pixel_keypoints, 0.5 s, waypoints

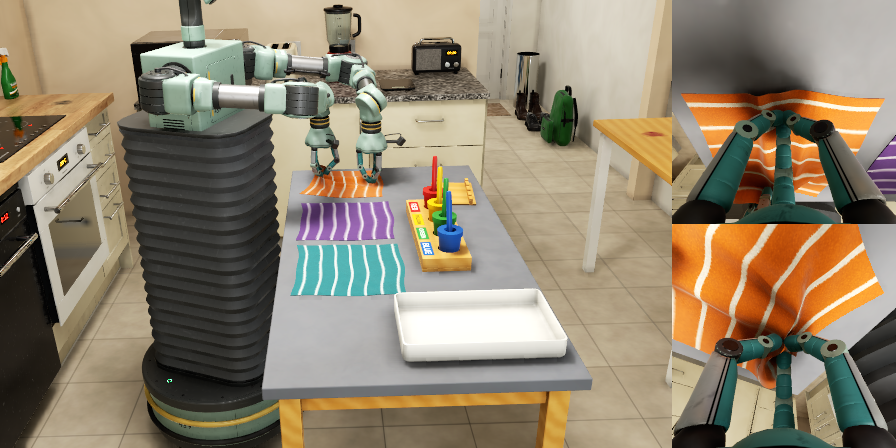R -44 -160 2104, 3 91 41, -100 4 0, 3, tips 0 -11 143, 7 4 142, -7 4 142. L 111 -142 2083, 3 91 41, 51 33 -79, 0, tips 0 4 148, 5 -4 148, -5 -4 148. Base. Camera 739, -3 -91 -41

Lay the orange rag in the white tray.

R483362498492417498478417498t500523485i474485477m527485477 L534367497536424497533422497t500519500i510496498m489495498 B500500500
